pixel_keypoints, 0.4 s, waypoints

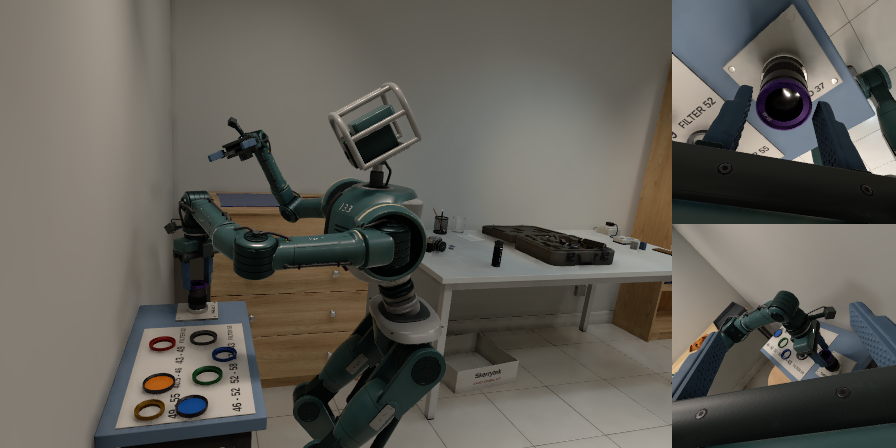R -327 -218 1358, -26 34 -90, -90 25 35, 110. L -361 150 1171, -6 97 23, 59 -15 80, 55. Base. Camera 524, 7 -97 -23

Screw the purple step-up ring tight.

R409380500 L361518500362577505360592495 B500500500
